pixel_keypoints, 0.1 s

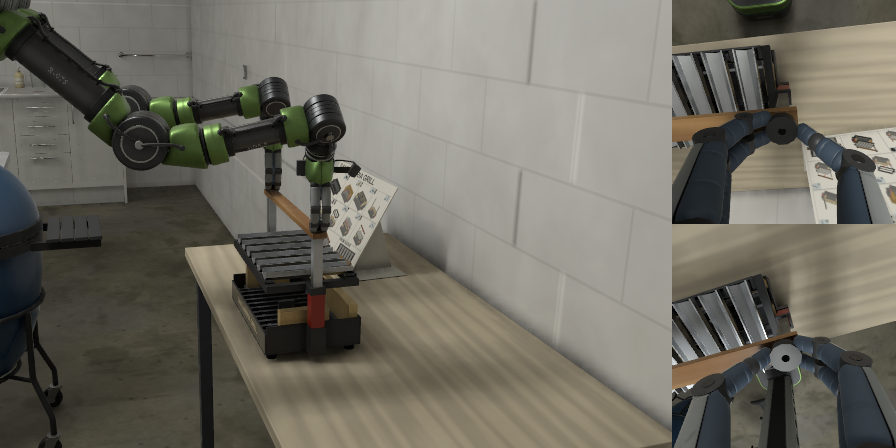R -38 -2 1589, -3 97 25, 13 26 -96, 23, tips 0 -20 143, 12 19 145, -12 21 146. L -163 -105 1948, -3 97 26, -14 -26 96, 24, tips 0 21 144, 12 -22 146, -12 -20 146. Base. Camera 728, 2 -96 -26

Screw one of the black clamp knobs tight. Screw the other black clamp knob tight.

R482411499485493495478497506t500514495i500490497m500487496 L436367500438435496433438505t500488496i500512497m500509498 B500500500
